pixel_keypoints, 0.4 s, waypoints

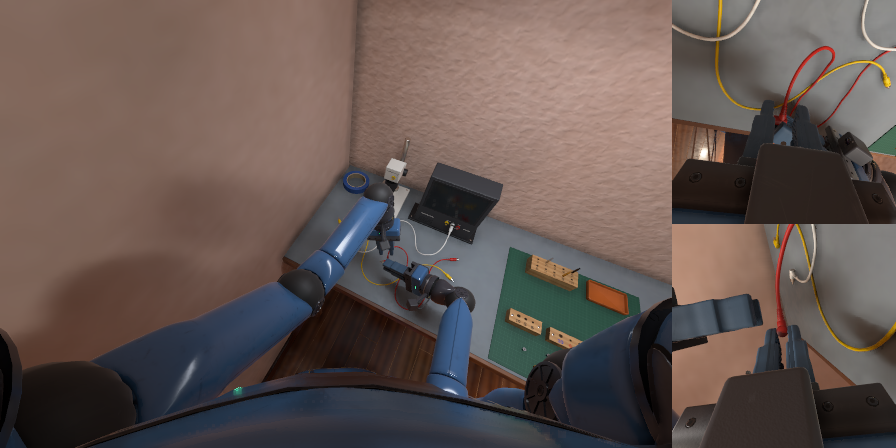R 166 132 838, -74 -33 58, 23 69 69, 10. L 161 82 841, 22 68 70, 95 1 -31, 22. Base. Camera 1703, 0 -56 -83

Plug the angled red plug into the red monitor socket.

R600584487564555493563560485 L535484460547525464534524464 B500500500
